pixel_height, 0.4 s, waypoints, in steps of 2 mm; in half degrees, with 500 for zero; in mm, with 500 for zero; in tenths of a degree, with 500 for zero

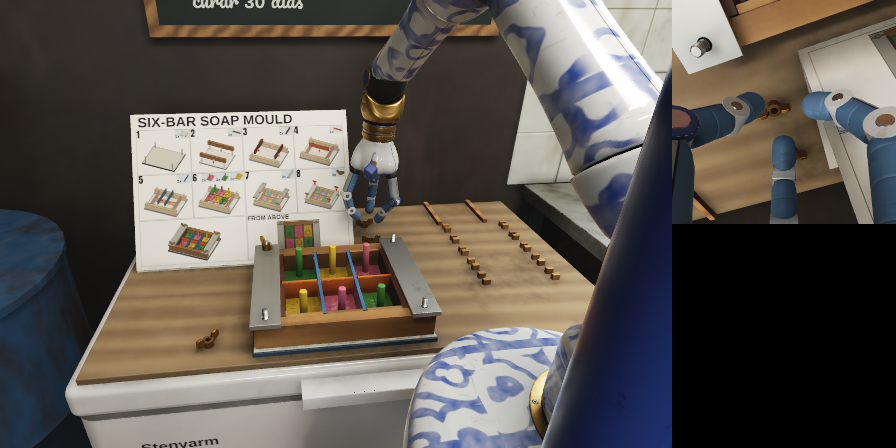R 66 378 781, -8 100 0, -76 -6 64, 31, tips 0 -24 146, 20 11 147, -20 12 146. Base. Camera 1336, 0 46 89, 100 -1 0

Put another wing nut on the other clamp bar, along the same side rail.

R374206475508408503501t500501500i500500499m500500500 B500500500
